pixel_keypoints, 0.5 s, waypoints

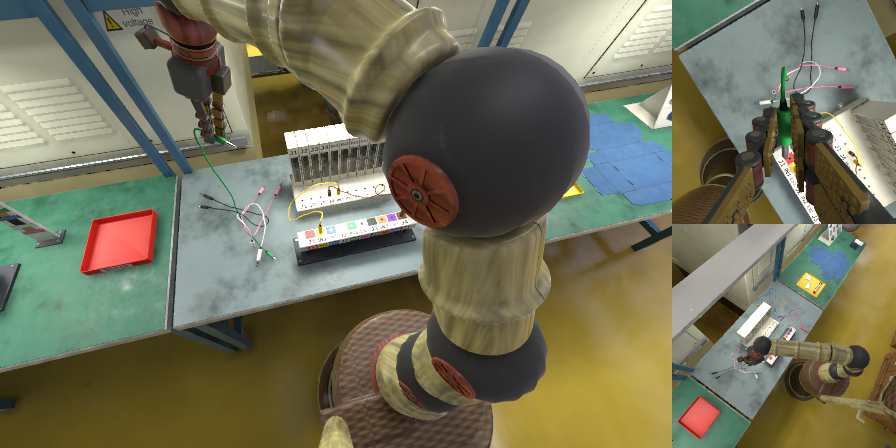R -264 -195 584, -26 40 88, 25 -85 46, 12. Base. Camera 924, 0 -52 -86

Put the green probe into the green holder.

R333251363334340376341327375
